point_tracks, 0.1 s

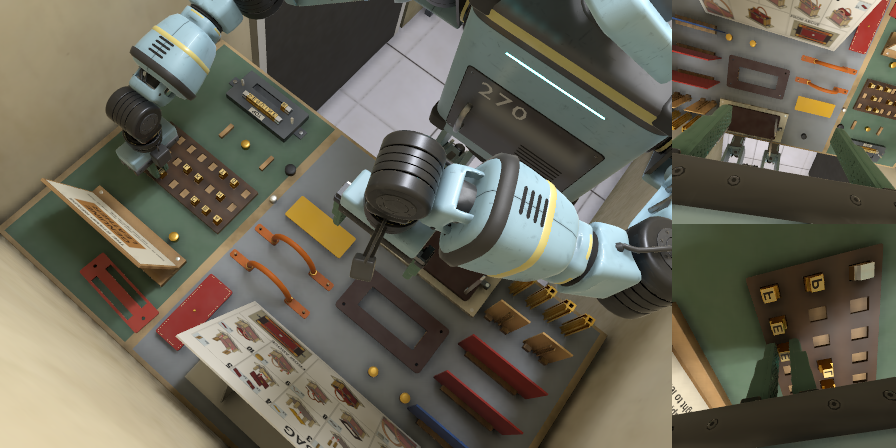R -371 -116 1176, -8 38 92, 63 -70 34, 13. L 53 26 766, -9 36 93, -78 -60 16, 110. Base. Camera 1115, 9 -36 -93
0: (144.5, 137.8, 1.065)
1: (151.7, 172.7, 1.170)
2: (163.6, 162.2, 1.182)
10: (389.7, 208.1, 0.655)
11: (336.8, 213.4, 0.777)
12: (412.4, 271.4, 0.756)
base: (0.000, 0.000, 0.000)

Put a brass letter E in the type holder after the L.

0: (144.6, 137.8, 1.065)
1: (154.1, 170.6, 1.173)
2: (161.2, 164.3, 1.180)
10: (389.7, 208.1, 0.654)
11: (336.8, 213.4, 0.776)
12: (412.5, 271.5, 0.755)
